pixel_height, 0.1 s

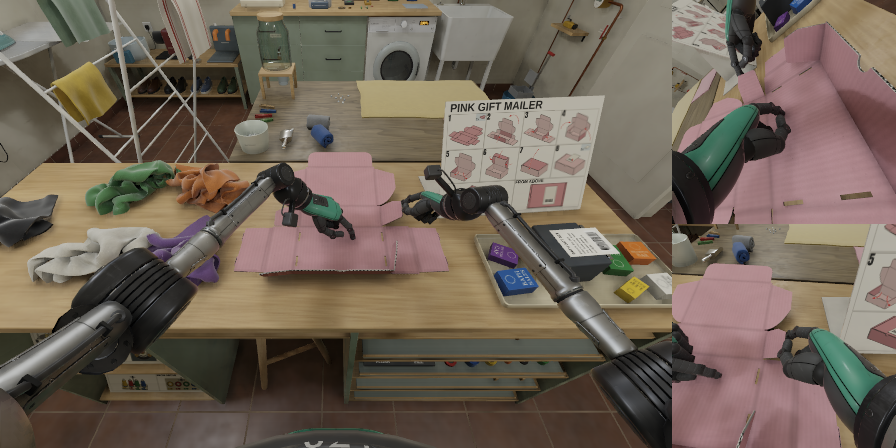R 172 519 487, -56 83 -2, 20 16 97, 0, tips 33 78 94, 29 108 121, 6 40 64, -10 37 59, -22 37 55. L -21 561 475, 0 100 0, -98 0 -20, 0, tips 33 -78 94, 29 -110 121, 6 -40 64, -10 -37 59, -22 -38 54. Base. Head 0 46. Camera 571, 0 73 68, 100 0 0

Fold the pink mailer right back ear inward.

R392219064498499493500t500501500i500499500m500500500r500500501l500500500 L325240000499500507500t500500500i499521506m500500500r500500500l500500501 B500500500 E501500
